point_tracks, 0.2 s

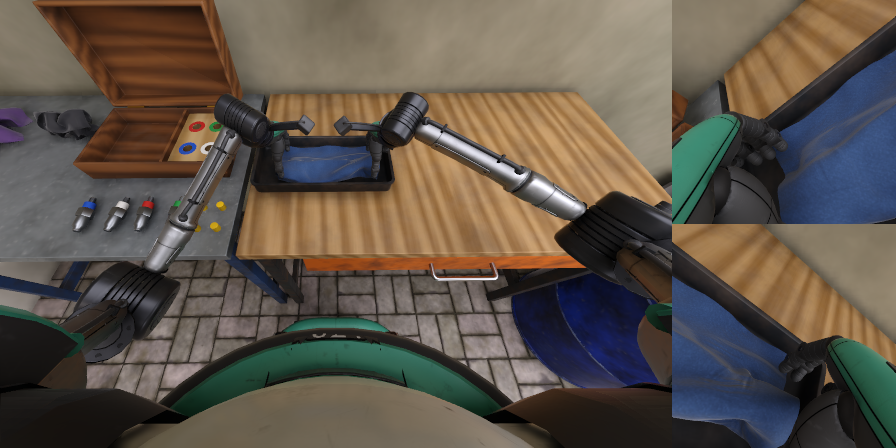R 98 -171 591, 0 48 88, 0 -88 48, 79, tips 15 0 125, 24 94 126, 6 94 126, -10 40 66, -22 39 60. L -139 -169 588, 0 48 88, 0 88 -48, 78, tips 15 0 124, 21 -93 126, 4 -93 125, -13 -94 121, -27 -95 107. Base. Head 0 54. Camera 1284, 0 -48 -88
0: (380.1, 117.9, 0.485)
1: (373.7, 172.9, 0.567)
2: (370.6, 144.9, 0.615)
3: (0.015, 0.000, 0.125)
4: (0.024, 0.094, 0.126)
5: (0.006, 0.094, 0.126)
6: (-0.010, 0.040, 0.066)
7: (-0.022, 0.039, 0.060)
10: (270.4, 117.6, 0.483)
11: (279.8, 172.7, 0.565)
12: (284.0, 145.4, 0.612)
13: (0.015, 0.000, 0.124)
14: (0.021, -0.093, 0.126)
15: (0.004, -0.093, 0.125)
16: (-0.013, -0.094, 0.121)
17: (-0.027, -0.095, 0.107)
base: (0.000, 0.000, 0.000)
head: (-0.001, 0.951)

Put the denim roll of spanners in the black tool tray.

0: (379.8, 119.8, 0.489)
1: (373.4, 174.2, 0.571)
2: (370.4, 146.3, 0.618)
5: (0.006, 0.095, 0.125)
7: (-0.021, 0.039, 0.060)
10: (271.0, 119.9, 0.488)
11: (280.2, 174.3, 0.570)
12: (284.4, 147.0, 0.617)
